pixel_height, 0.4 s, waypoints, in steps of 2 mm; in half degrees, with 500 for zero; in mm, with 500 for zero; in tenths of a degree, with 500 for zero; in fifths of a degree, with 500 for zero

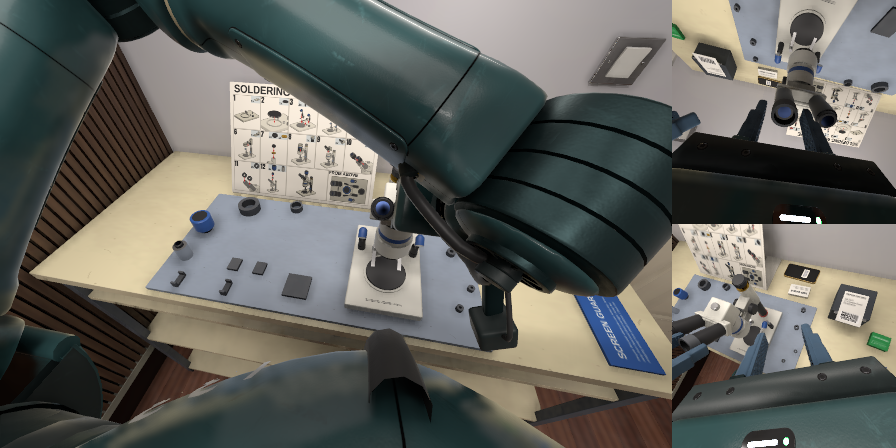R 289 189 259, -25 71 66, 93 0 36, 48. L 120 215 224, 14 71 69, -98 0 19, 47. Base. Head 10 46. Camera 1345, 0 72 70, 100 0 0

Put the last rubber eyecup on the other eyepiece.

R569179578 L437213574 B500500500 E499500
